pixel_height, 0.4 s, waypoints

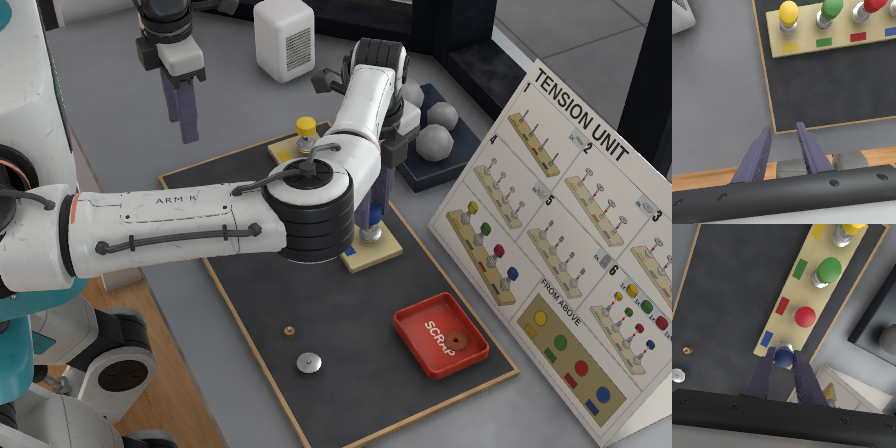R 55 986 939, 0 100 1, 71 0 70, 29. L -219 941 1073, 0 100 0, 46 0 -89, 42. Base. Camera 1066, 0 73 68, 100 -1 0

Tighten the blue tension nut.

R370210080499584501533 L182123124 B500500500
